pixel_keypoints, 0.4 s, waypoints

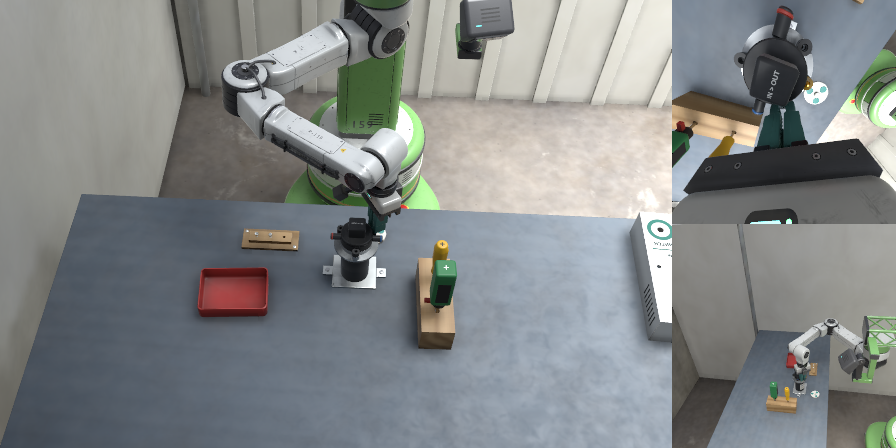R 89 0 1704, -2 62 78, -46 -70 54, 8. Base. Camera 2344, 2 -62 -78

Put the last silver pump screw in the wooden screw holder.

R543436492542496494538486492 B500500500
